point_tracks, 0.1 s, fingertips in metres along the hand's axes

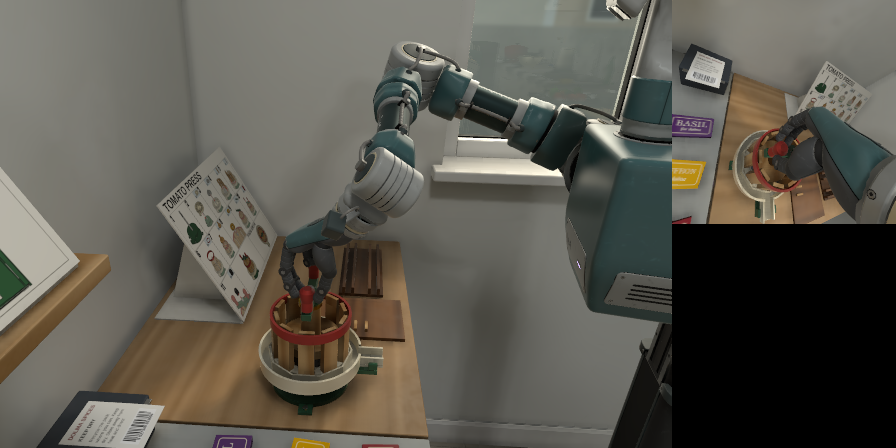R -42 102 715, -5 90 43, -87 -25 43, 21, tips 15 29 124, 24 65 125, 6 65 125, -10 43 55, -22 42 51. Base. Camera 609, 2 -91 -42
0: (309.2, 218.8, 0.664)
1: (318.5, 294.5, 0.707)
2: (296.0, 286.1, 0.724)
3 thumb: (0.015, 0.029, 0.124)
4 index: (0.024, 0.065, 0.125)
5 middle: (0.006, 0.065, 0.125)
6 ring: (-0.010, 0.043, 0.055)
7 little: (-0.022, 0.042, 0.051)
base: (0.000, 0.000, 0.000)

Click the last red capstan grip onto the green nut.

0: (309.7, 207.8, 0.654)
1: (322.5, 285.8, 0.694)
2: (296.9, 277.2, 0.715)
3 thumb: (0.015, 0.027, 0.124)
4 index: (0.024, 0.067, 0.125)
5 middle: (0.006, 0.067, 0.125)
7 little: (-0.021, 0.042, 0.051)
